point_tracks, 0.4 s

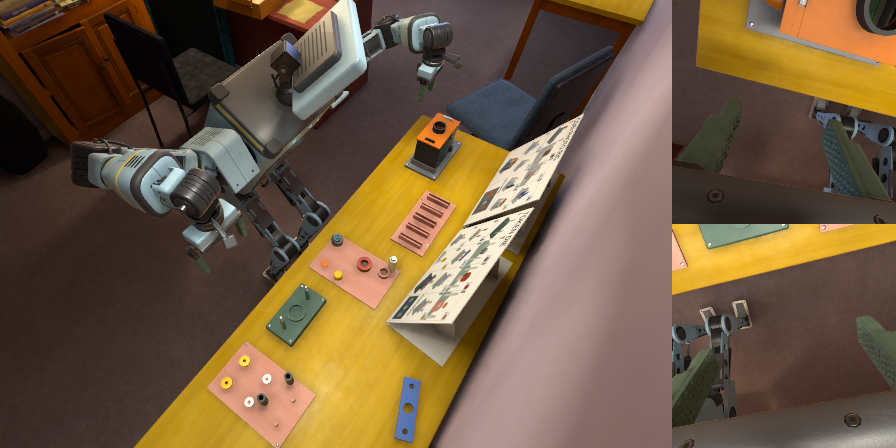R -260 59 905, 1 56 83, -58 68 -45, 110. L 319 -466 1385, 1 56 83, -55 69 -46, 64. Base. Camera 1112, -1 -56 -83
0: (208.1, 218.8, 0.806)
1: (242.0, 229.1, 0.934)
2: (202.3, 268.9, 0.876)
10: (431.3, 61.0, 1.286)
11: (419.5, 98.2, 1.366)
12: (430.1, 85.3, 1.405)
base: (0.000, 0.000, 0.000)

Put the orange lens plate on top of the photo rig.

0: (208.2, 218.9, 0.806)
1: (242.1, 229.2, 0.935)
2: (202.4, 269.0, 0.876)
10: (429.7, 59.0, 1.292)
11: (417.9, 96.0, 1.372)
12: (428.5, 83.3, 1.411)
